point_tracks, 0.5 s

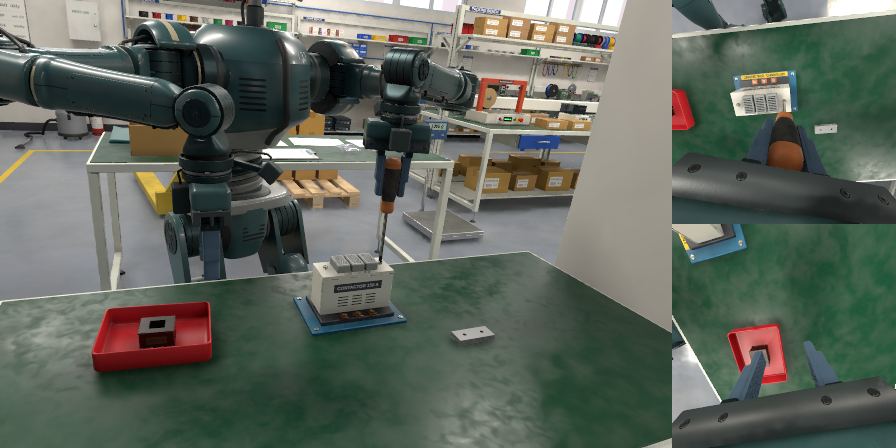R -179 52 640, -7 93 35, 35 35 -87, 52. L 97 -64 823, -9 93 35, 100 7 7, 29. Base. Camera 470, 8 -93 -35
0: (206.2, 177.6, 0.599)
1: (205.8, 249.7, 0.672)
2: (211.1, 271.2, 0.609)
10: (397.5, 121.1, 0.781)
11: (401.9, 188.9, 0.824)
12: (375.1, 187.0, 0.821)
base: (0.000, 0.000, 0.000)

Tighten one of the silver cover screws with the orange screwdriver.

0: (206.4, 177.7, 0.598)
1: (205.9, 249.8, 0.671)
2: (211.1, 271.4, 0.609)
10: (397.7, 118.4, 0.779)
11: (394.5, 186.1, 0.821)
12: (383.0, 185.0, 0.821)
